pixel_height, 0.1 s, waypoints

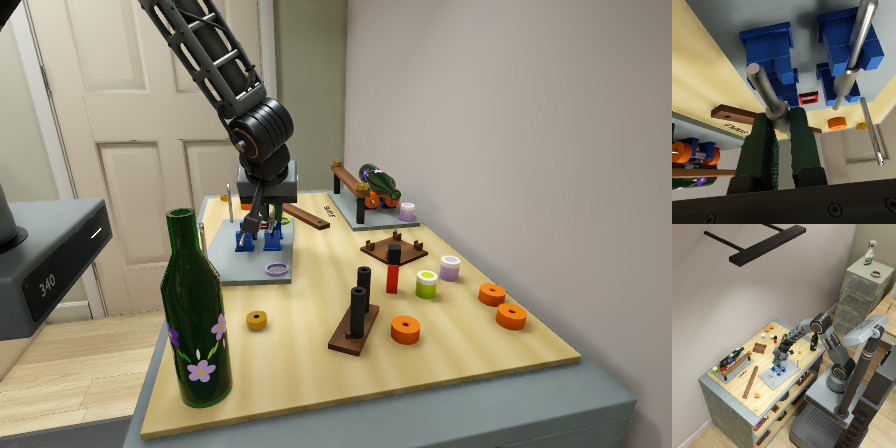R -115 230 643, -5 84 54, -100 0 -8, 13. Base. Camera 317, 0 37 93, 100 -1 0

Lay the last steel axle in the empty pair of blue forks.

R272209087500500500496 B499500500
